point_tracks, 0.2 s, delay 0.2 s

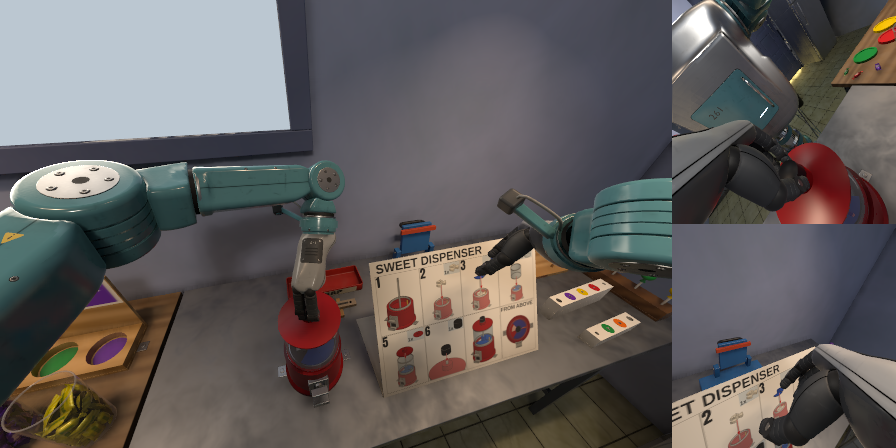R 271 65 403, -29 58 77, 72 -40 57, 29, tips 16 17 124, 15 78 126, 7 44 74. L -48 149 425, 1 82 57, 6 -57 82, 19, tips 27 -31 123, 21 -68 126, 3 -61 124. Base. Camera 598, 0 -82 -58
0: (559.2, 219.9, 0.311)
1: (483.8, 266.8, 0.389)
2: (493.1, 253.1, 0.417)
3: (0.016, 0.017, 0.124)
4: (0.015, 0.078, 0.126)
5: (0.007, 0.044, 0.074)
10: (304.1, 255.0, 0.356)
11: (310.9, 294.3, 0.441)
12: (307.8, 312.2, 0.409)
13: (0.027, -0.031, 0.123)
14: (0.021, -0.068, 0.126)
15: (0.003, -0.061, 0.124)
base: (0.000, 0.000, 0.000)

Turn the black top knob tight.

0: (558.7, 219.8, 0.311)
1: (483.4, 266.8, 0.389)
2: (492.8, 253.1, 0.417)
3: (0.015, 0.017, 0.124)
10: (302.5, 255.2, 0.356)
11: (309.4, 297.5, 0.434)
12: (306.0, 308.6, 0.415)
13: (0.009, -0.062, 0.109)
14: (0.020, -0.041, 0.115)
15: (0.005, -0.054, 0.121)
